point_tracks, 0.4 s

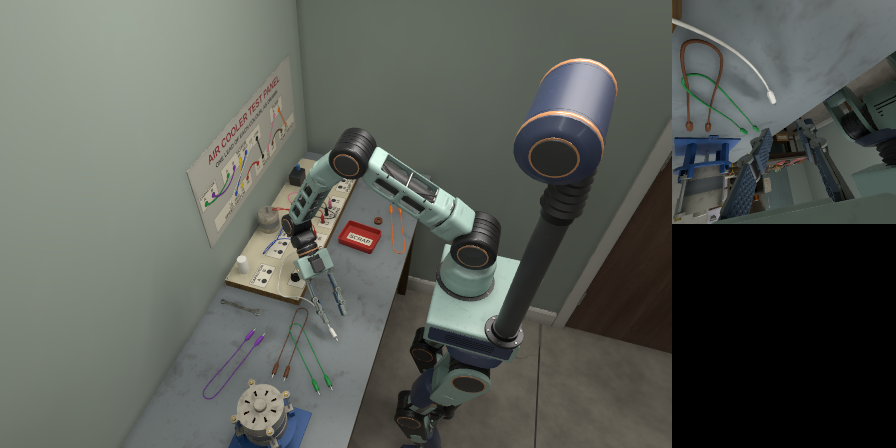R -9 255 1354, 37 93 3, 88 -36 31, 44. Base. Camera 1245, -2 -69 -72
0: (316.4, 273.0, 1.351)
1: (322.2, 316.1, 1.344)
2: (341.6, 306.7, 1.364)
base: (0.000, 0.000, 0.000)

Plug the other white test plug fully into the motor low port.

0: (314.8, 281.9, 1.380)
1: (320.3, 324.5, 1.363)
2: (339.8, 315.6, 1.383)
